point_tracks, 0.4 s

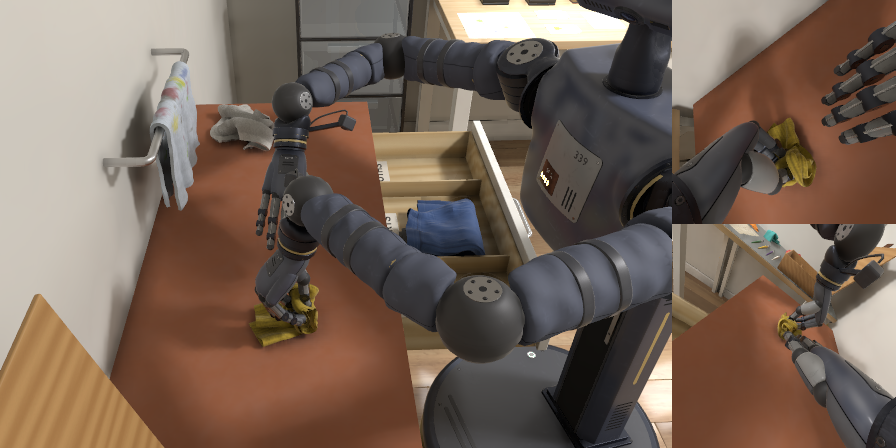R -72 1 1184, 0 82 58, -7 58 -81, 30, tips 55 104 74, 27 144 97, 4 153 102, -18 145 97, -40 123 85. L -61 133 1047, 38 67 64, 90 -42 -10, 3, tips 15 -35 125, 22 -53 127, 1 -53 126, -13 -47 122, -27 -49 110. Base. Camera 1550, 0 -77 -63
0: (293.6, 167.2, 1.115)
1: (297.5, 215.9, 1.204)
2: (294.2, 231.4, 1.164)
3: (0.055, 0.104, 0.074)
4: (0.027, 0.144, 0.097)
5: (0.004, 0.153, 0.102)
6: (-0.018, 0.145, 0.097)
7: (-0.040, 0.123, 0.085)
10: (264.3, 257.8, 0.970)
11: (303.8, 301.4, 1.045)
12: (291.1, 307.2, 1.048)
13: (0.015, -0.035, 0.125)
14: (0.022, -0.053, 0.127)
15: (0.001, -0.053, 0.126)
16: (-0.013, -0.047, 0.122)
17: (-0.027, -0.049, 0.110)
base: (0.000, 0.000, 0.000)

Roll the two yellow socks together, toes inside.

0: (293.6, 167.3, 1.115)
1: (297.6, 216.0, 1.205)
2: (294.2, 231.4, 1.164)
4: (0.027, 0.143, 0.097)
6: (-0.017, 0.144, 0.098)
10: (243.8, 268.9, 0.975)
11: (299.6, 300.9, 1.043)
12: (290.5, 307.7, 1.049)
13: (0.021, -0.079, 0.101)
14: (0.018, -0.027, 0.113)
15: (0.005, -0.039, 0.119)
16: (-0.013, -0.048, 0.122)
17: (-0.027, -0.050, 0.110)
